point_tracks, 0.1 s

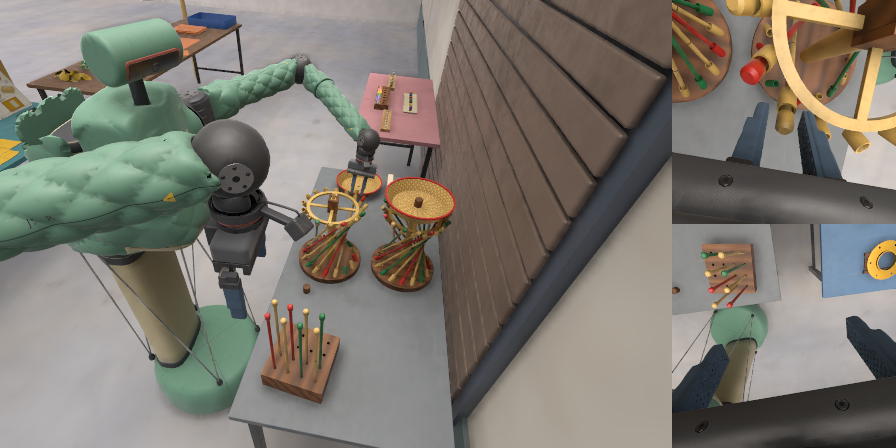R -132 83 536, -6 75 66, -8 65 -75, 110. L 85 -132 1412, -18 88 43, -96 -25 10, 29. Base. Camera 1868, 5 -75 -66
0: (239.3, 217.4, 0.457)
1: (259.0, 247.0, 0.585)
2: (236.8, 313.0, 0.487)
10: (362.5, 161.8, 1.360)
11: (350.3, 188.9, 1.414)
12: (362.0, 191.8, 1.409)
base: (0.000, 0.000, 0.000)

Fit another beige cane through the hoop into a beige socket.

0: (238.8, 217.0, 0.457)
1: (258.7, 246.8, 0.585)
2: (236.3, 312.7, 0.487)
10: (362.5, 161.3, 1.359)
11: (350.3, 188.4, 1.413)
12: (362.0, 191.3, 1.409)
